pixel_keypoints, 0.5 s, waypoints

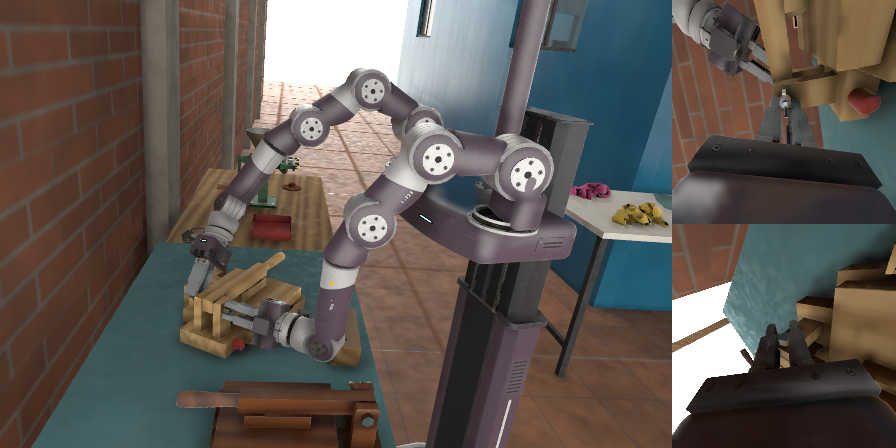R -319 153 1124, -28 88 -39, 20 45 87, 17. L -226 187 1076, -92 -22 32, -23 97 2, 15. Base. Camera 683, 10 -93 -35

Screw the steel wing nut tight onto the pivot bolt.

R378529500357598507360602494 L445646503393628492400617514 B500500500
